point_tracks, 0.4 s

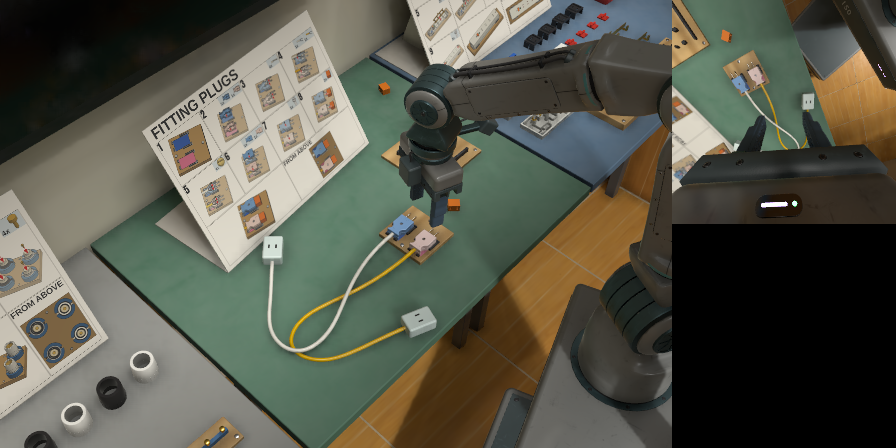R 142 -29 1277, 3 65 76, 43 68 -59, 52. Base. Camera 1932, -2 -65 -76
0: (430.4, 149.9, 1.186)
1: (414.5, 189.3, 1.299)
2: (437.2, 220.2, 1.256)
base: (0.000, 0.000, 0.000)

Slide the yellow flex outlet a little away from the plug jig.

0: (425.6, 212.6, 1.184)
1: (410.3, 246.5, 1.297)
2: (432.4, 279.6, 1.254)
